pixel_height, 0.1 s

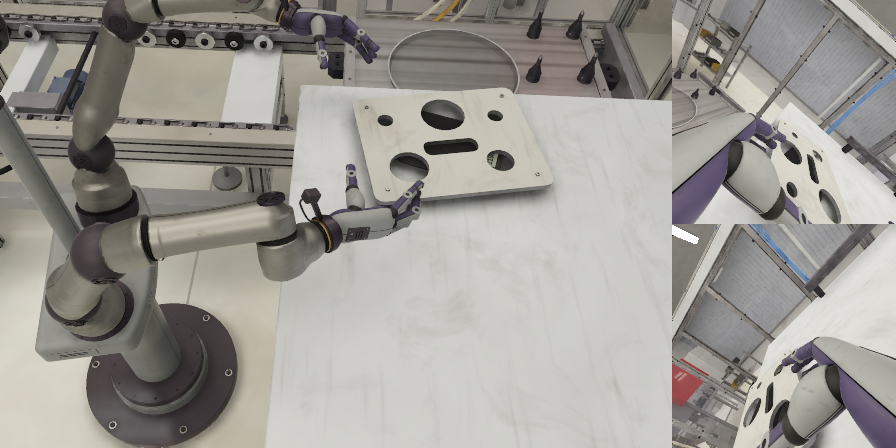R 111 795 664, 27 14 95, 95 10 -29, 106, tips 17 -12 136, 28 115 137, 6 116 138, -18 116 134. L 51 792 1011, 47 29 -83, -86 -9 -51, 106, tips 17 12 136, 28 -115 137, 5 -116 138, -18 -116 134. Camera 926, 2 81 58, 100 -3 0

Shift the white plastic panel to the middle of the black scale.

done
